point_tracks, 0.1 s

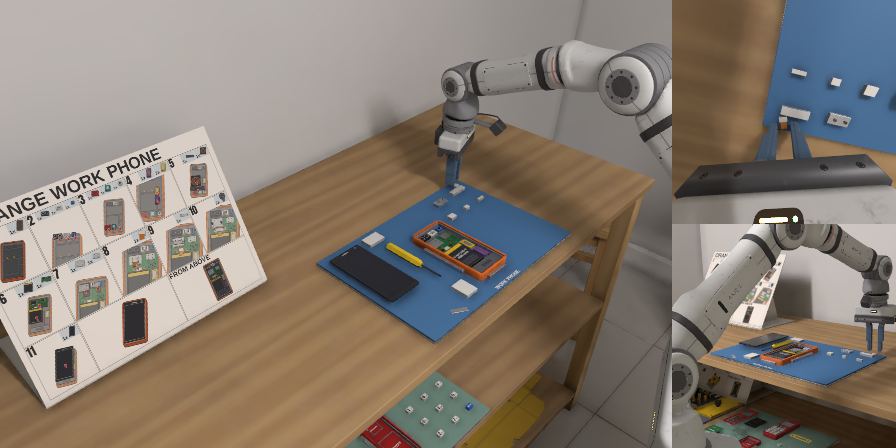R 260 -106 1438, 1 81 58, -46 52 -72, 18. Camera 775, 0 -82 -58
0: (457.0, 127.1, 1.368)
1: (454.3, 171.6, 1.451)
2: (448.7, 179.6, 1.424)

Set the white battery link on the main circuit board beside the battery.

0: (456.7, 128.8, 1.370)
1: (454.0, 173.2, 1.454)
2: (448.5, 181.1, 1.426)
